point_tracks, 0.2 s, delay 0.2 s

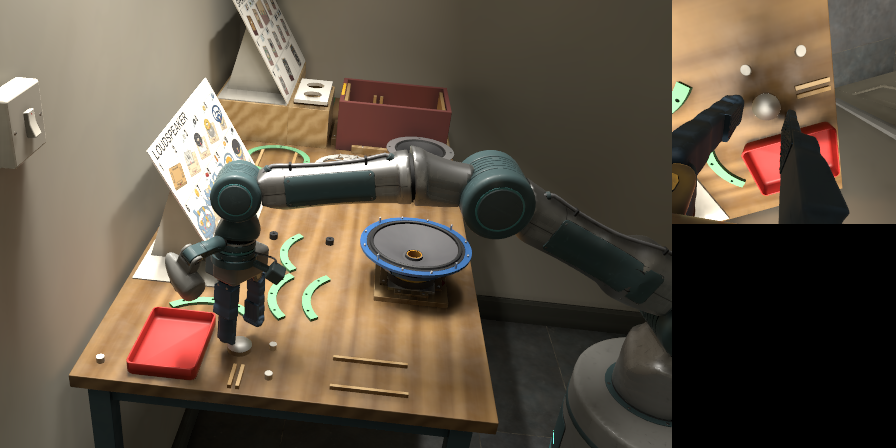R -172 176 1134, -12 91 40, -57 27 -77, 50. Base. Camera 762, 8 -87 -49
0: (232.3, 266.7, 1.085)
1: (242.6, 324.1, 1.161)
2: (212.9, 341.0, 1.107)
base: (0.000, 0.000, 0.000)

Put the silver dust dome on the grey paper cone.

0: (232.7, 267.9, 1.086)
1: (242.0, 325.4, 1.161)
2: (212.2, 342.0, 1.107)
